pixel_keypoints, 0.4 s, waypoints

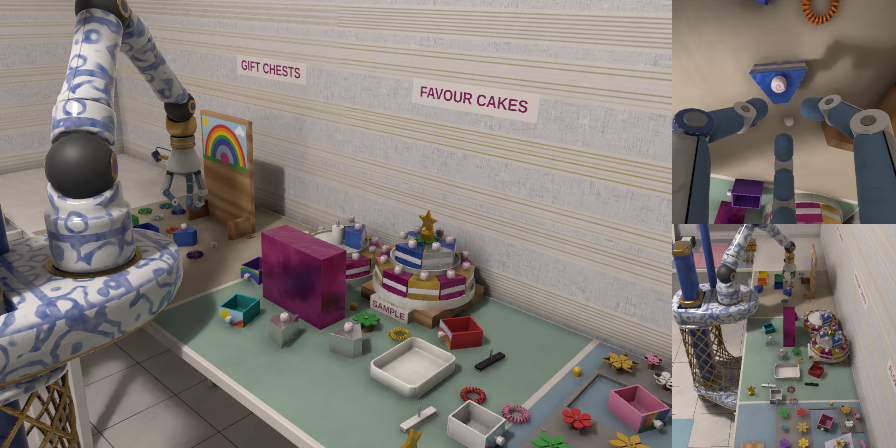R -379 -51 1505, -2 93 36, 83 -19 53, 32, tips 0 -24 146, 21 12 146, -21 12 146. Base. Camera 1391, 2 -93 -36

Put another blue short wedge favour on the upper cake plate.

R344402503336473501359468504t500500500i500500500m500500500 B500500500
